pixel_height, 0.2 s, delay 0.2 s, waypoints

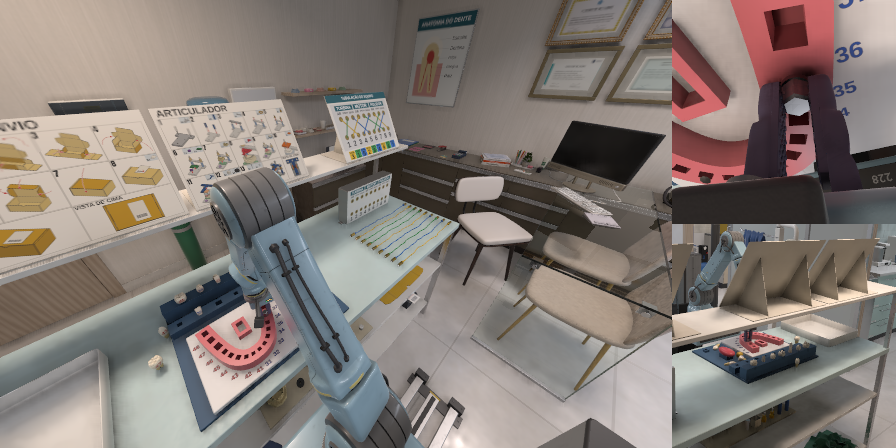R -232 628 433, 0 100 1, 85 -1 53, 13. Base. Camera 696, 0 56 83, 100 0 0

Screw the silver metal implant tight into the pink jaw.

R262311069500534500487 B500501500
